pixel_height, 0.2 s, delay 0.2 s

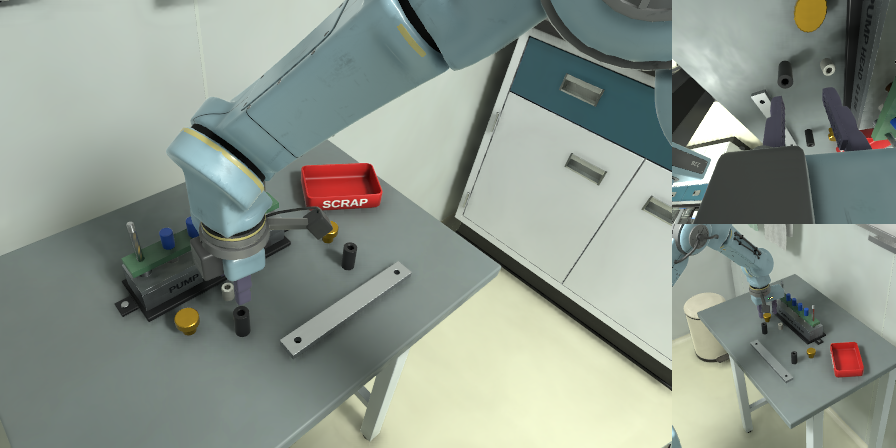R -74 442 338, 0 100 0, -56 0 83, 39. Camera 527, 6 69 72, 100 -8 0

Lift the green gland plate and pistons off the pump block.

R217225125500489500500
